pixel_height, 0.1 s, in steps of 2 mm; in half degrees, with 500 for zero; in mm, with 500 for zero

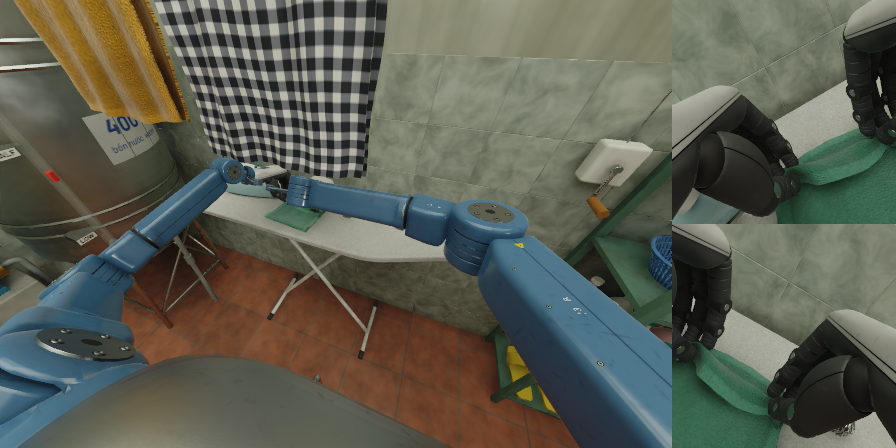R -76 540 730, -3 95 32, 36 -29 89, 0, tips 21 54 176, 30 73 178, 6 74 177, -18 70 173, -39 73 155. L -193 541 793, 33 93 14, -47 29 -83, 2, tips 21 -53 176, 30 -79 177, 5 -73 179, -18 -71 173, -39 -74 155. Camera 1464, 0 66 76, 100 0 0

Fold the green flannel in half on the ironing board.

R316205462t502504499i499495498m500500500l500500500 L288196461500500500498t500497499i500500500m500502499r500499500l500500500
